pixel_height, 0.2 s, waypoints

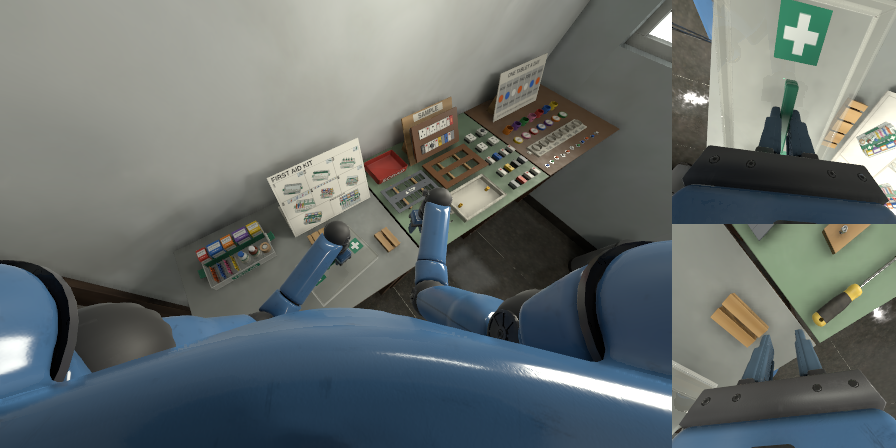R 326 817 408, 0 100 2, 100 0 7, 32. L 3 803 276, 0 100 0, -65 0 76, 14. Base. Camera 938, 0 88 47, 100 0 0

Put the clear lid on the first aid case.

R415228121 L327255156500501500486
